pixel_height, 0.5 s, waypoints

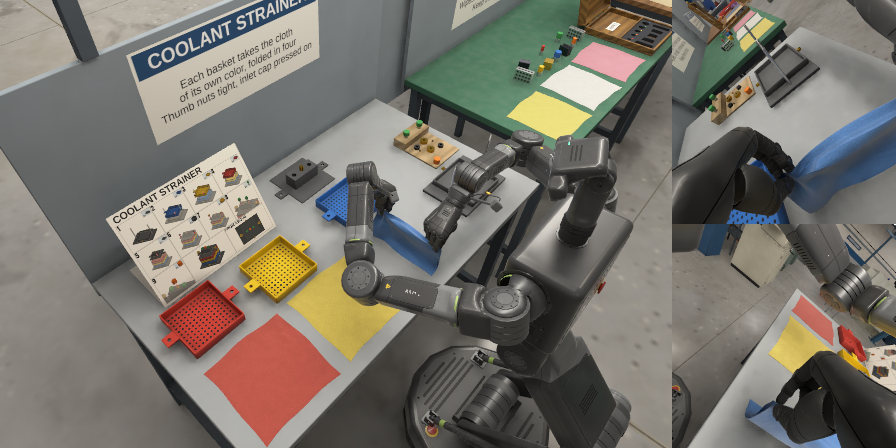R 298 1093 872, -6 100 -6, -68 -8 -73, 0, tips 15 41 122, 16 55 124, 7 45 63, -10 43 56, -22 41 51. L 144 1093 1013, -5 100 -6, -68 -8 -72, 0, tips 16 -45 122, 25 -56 125, 6 -56 124, -10 -43 56, -22 -42 51. Base. Camera 1188, 0 75 66, 100 0 0

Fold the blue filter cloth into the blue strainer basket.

R442246070493500506500t508544468i511456466m500500500r500500500l500500501 L386211071494500506500t508457468i493526486m498525484r500500500l501501500 B500500500
